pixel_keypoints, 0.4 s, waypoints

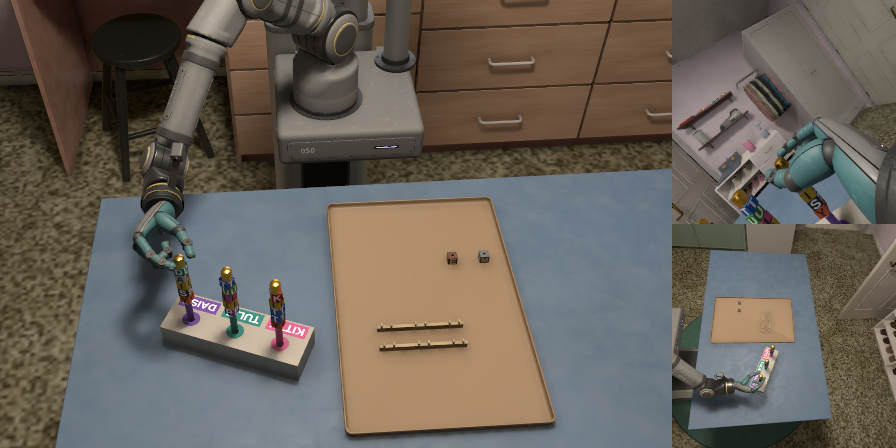R -223 49 1118, 69 54 -48, -72 48 -50, 10, tips 13 23 105, 13 56 106, 6 36 60. Base. Camera 1852, 0 -70 -71

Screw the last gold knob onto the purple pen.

R277503487347544505336561506t500504500i500495499m500500503 B500500500
